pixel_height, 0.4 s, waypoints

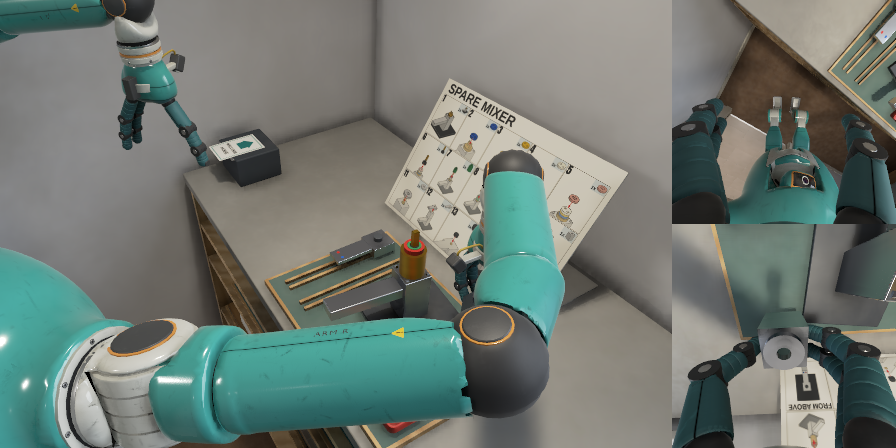R 215 615 567, 0 100 0, -49 0 87, 42, tips 0 -30 145, 12 29 146, -12 29 147. L -289 433 754, 0 100 0, 89 0 -45, 126, tips 0 75 145, 12 -74 147, -12 -74 147. Base. Camera 714, -2 62 78, 100 3 0

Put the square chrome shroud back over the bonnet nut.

R467217251500510500485t500522493i500483495m500482495 L164146281 B500500500
